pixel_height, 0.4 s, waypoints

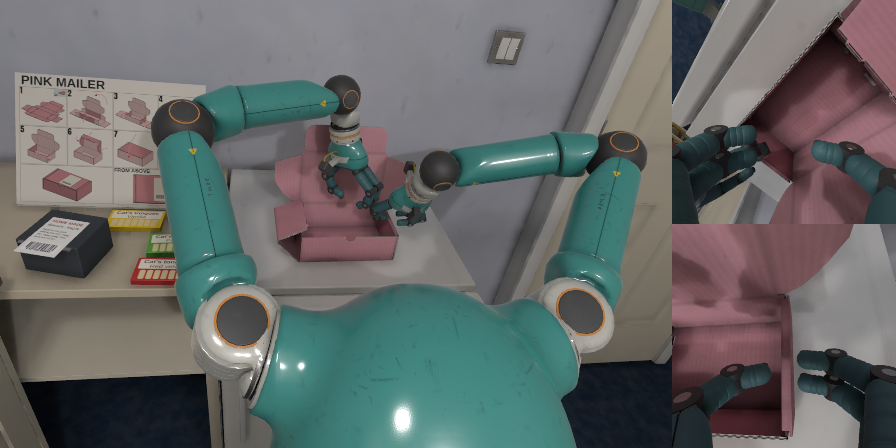R 185 550 868, -19 82 53, 98 9 20, 22, tips 0 -20 130, 12 19 130, -12 19 130. L 89 494 834, 21 98 2, -75 15 65, 46, tips 0 32 129, 12 -31 131, -12 -30 131. Base. Camera 627, 6 55 83, 99 -11 0

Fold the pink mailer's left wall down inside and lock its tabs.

R385208101487550513499t500500500i500500500m500500500 L326201137520575548501t500500500i500499500m500499500
